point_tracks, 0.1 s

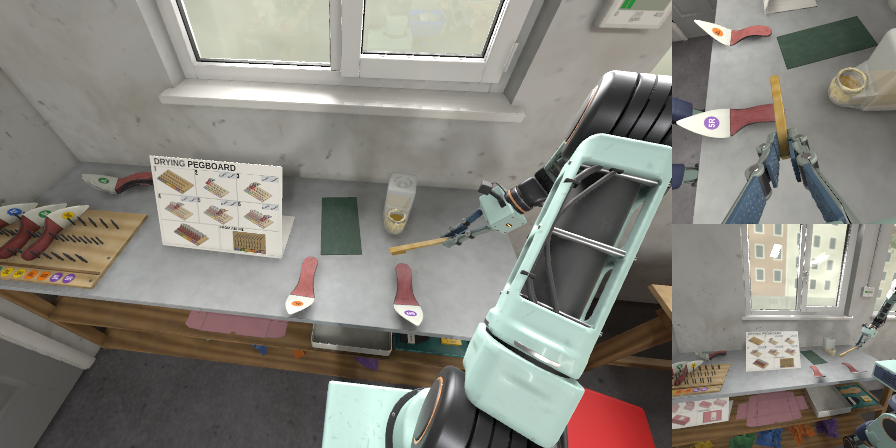R 321 41 774, -56 50 66, 1 -79 61, 13. Base. Head 6 49. Camera 763, 0 -66 -75
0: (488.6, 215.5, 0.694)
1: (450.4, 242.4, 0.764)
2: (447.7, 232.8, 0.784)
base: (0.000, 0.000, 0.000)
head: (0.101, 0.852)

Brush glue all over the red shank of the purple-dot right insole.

0: (496.7, 235.1, 0.708)
1: (454.5, 257.0, 0.769)
2: (452.1, 248.2, 0.788)
head: (0.098, 0.850)
